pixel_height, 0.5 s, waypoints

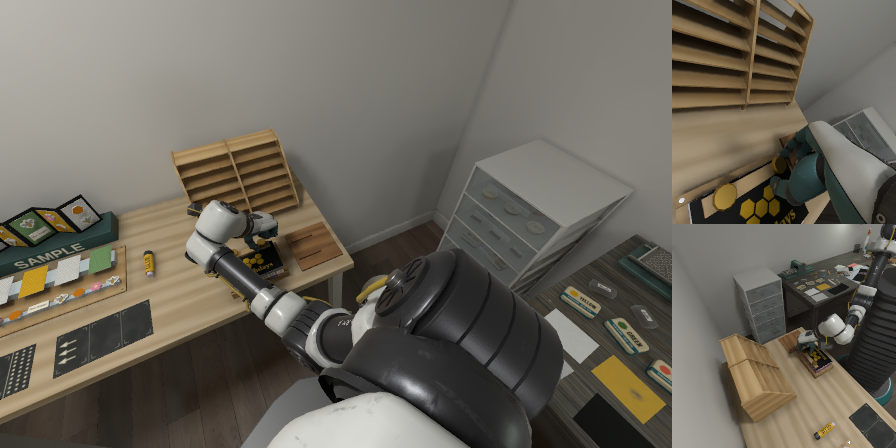R -212 630 500, 0 100 -1, 41 1 91, 18, tips 14 24 124, 15 70 126, 6 43 67, -10 41 60, -22 40 54. Base. Head -55 48. Camera 710, 0 74 67, 100 0 0

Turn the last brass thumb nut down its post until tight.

R260240080501379501499t501500500i500500500m500500506r500499506l500500505 B500500500
